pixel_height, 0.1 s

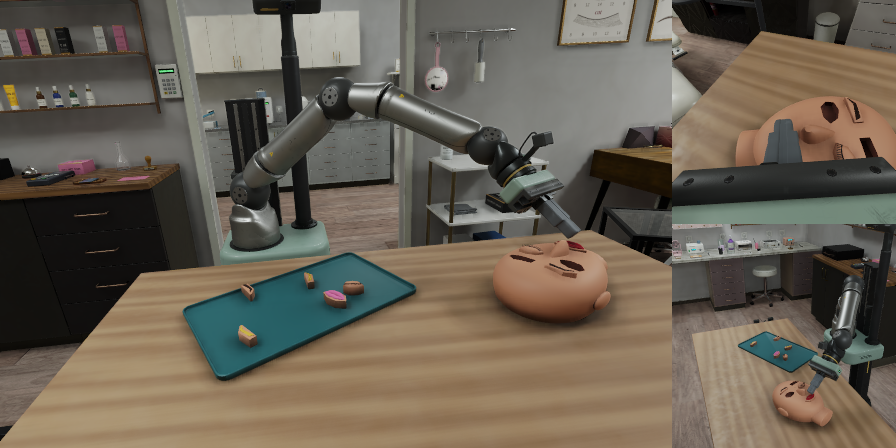R 402 251 607, 44 59 -68, -84 0 -55, 0. Camera 363, -2 34 94, 100 5 0

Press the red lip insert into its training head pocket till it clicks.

R560223122501511500501
